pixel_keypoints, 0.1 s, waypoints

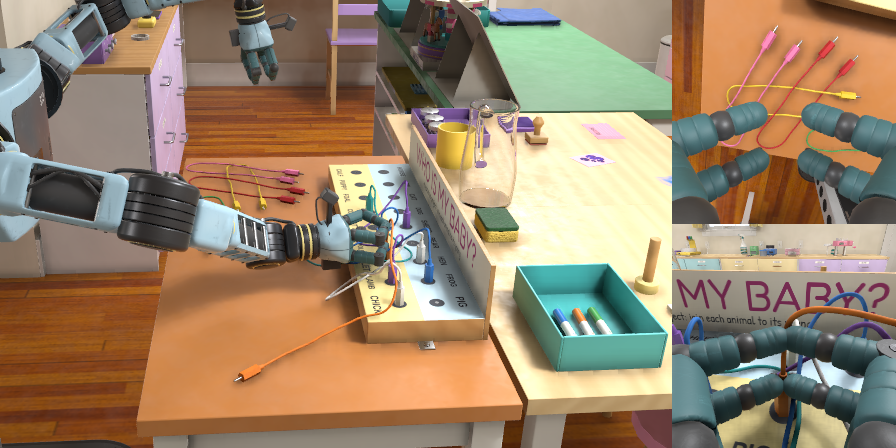R 96 16 1400, 97 -9 23, 25 41 -88, 0, tips 19 -4 108, 19 7 109, -19 7 108, -19 -8 108. L -153 -295 1745, 14 87 46, 29 41 -86, 19, tips 19 18 109, 19 -18 109, -19 -18 109, -19 18 109. Base. Camera 696, 2 -91 -42

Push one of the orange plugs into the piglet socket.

R487525499553508502559518498t500489500i500508499m500508500r500493500 L416206500430295498425285501t500500500i500500500m500499500r500500500 B500500500
